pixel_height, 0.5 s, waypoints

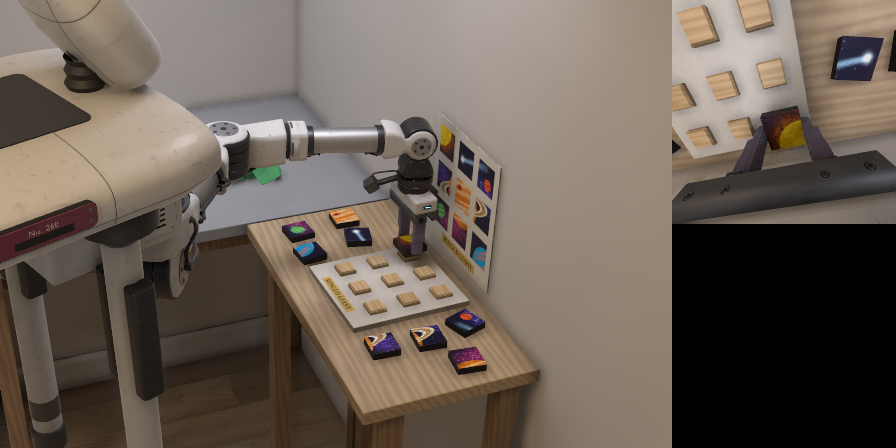R 166 1076 1746, 0 100 1, -39 -1 92, 47. Camera 1126, 1 51 86, 100 -2 0

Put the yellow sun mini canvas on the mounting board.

R409246034500500499515
